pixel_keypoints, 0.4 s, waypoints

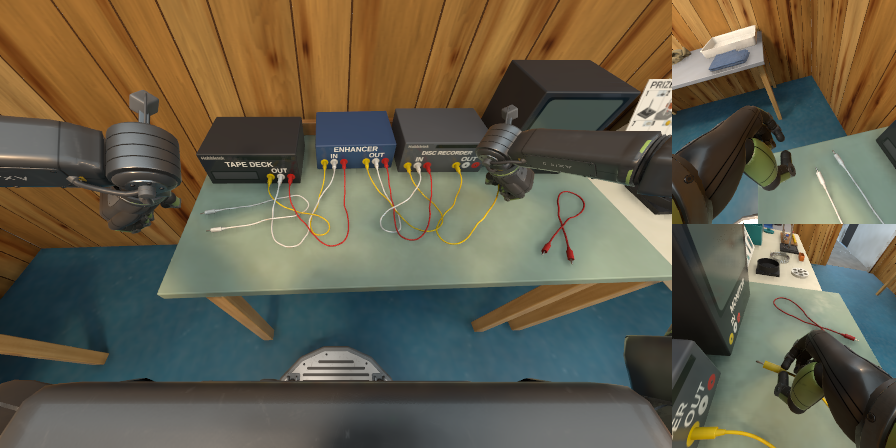R 446 -104 647, 8 19 98, 95 29 -14, 0, tips 18 36 106, 19 54 108, 6 44 67, -10 41 59, -21 41 54. L -338 -30 451, -7 22 97, 98 -15 11, 7, tips 17 -31 106, 18 -63 108, 6 -44 74, -10 -40 66, -22 -39 60. Base. Head 0 54. Camera 1327, 0 -59 -81

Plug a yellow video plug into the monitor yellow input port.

R717410529669432521675434529t500502499i500497499m500500500r499500500l501499500 L271440500331474499320477500t500499500i500500499m500500500r500500500l500500500 B500500500 E499500
